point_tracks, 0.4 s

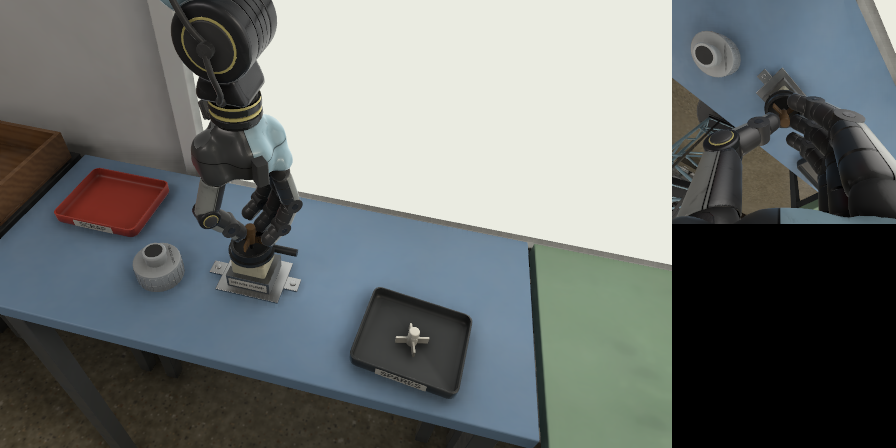R -122 0 668, -5 69 72, 85 -35 40, 11, tips 0 -17 175, 30 13 177, 0 17 178, -30 15 177. Camera 605, 5 -70 -72
0: (240.1, 154.5, 0.582)
1: (237.5, 226.6, 0.662)
2: (258.1, 218.8, 0.675)
3: (0.000, -0.017, 0.175)
4: (0.030, 0.013, 0.177)
5: (0.000, 0.017, 0.178)
6: (-0.030, 0.015, 0.177)

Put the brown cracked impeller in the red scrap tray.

0: (202.7, 121.0, 0.578)
1: (208.4, 196.3, 0.661)
2: (222.1, 191.7, 0.669)
3: (0.000, -0.015, 0.175)
4: (0.030, 0.012, 0.177)
5: (0.000, 0.014, 0.177)
6: (-0.030, 0.014, 0.177)
